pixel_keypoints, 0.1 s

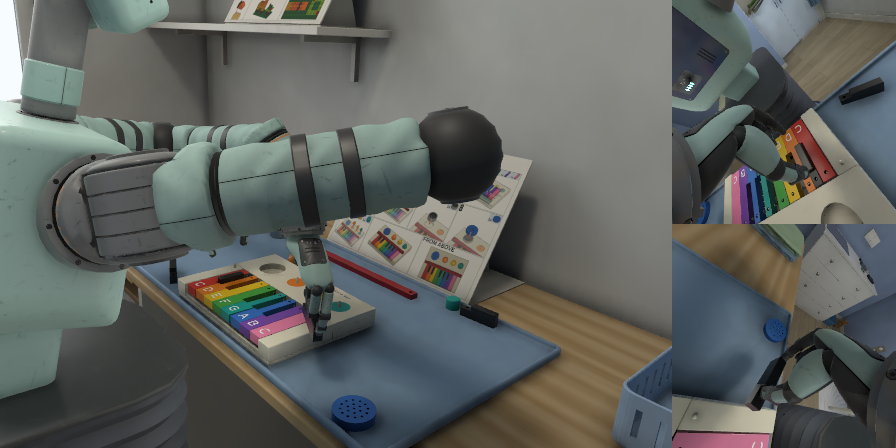R -30 128 796, -10 86 50, 26 51 -82, 28, tips 13 10 105, 13 66 105, 6 36 56. L -196 39 1030, 0 92 39, 70 -27 66, 36, tips 13 -6 104, 13 -73 106, 5 -37 62. Base. Camera 474, 4 -95 -32

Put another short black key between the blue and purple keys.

R467522514468602525467627544t501518497i502483497m500500497 L376424501400498521378522517t500500500i500500500m500500500 B500500500
